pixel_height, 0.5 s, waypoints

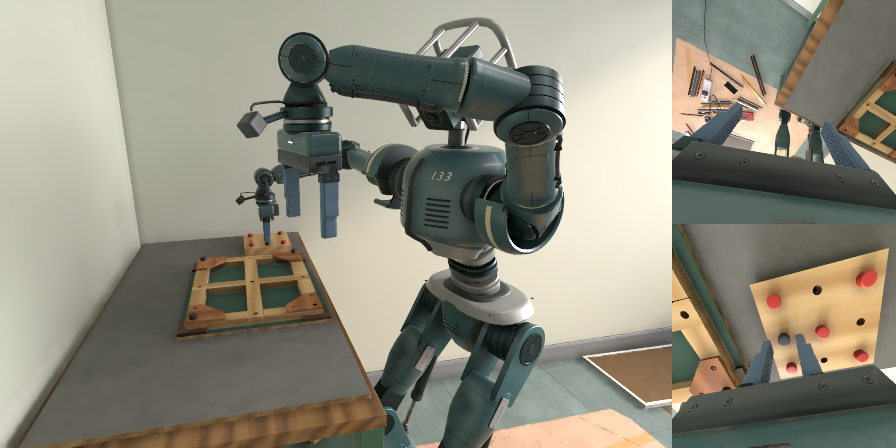R -245 463 1441, 0 100 0, -22 0 98, 32. L -39 163 593, 0 100 0, -47 0 88, 110. Base. Camera 529, 0 28 96, 100 1 0

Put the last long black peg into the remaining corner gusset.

R267240050 L309217366 B500500500
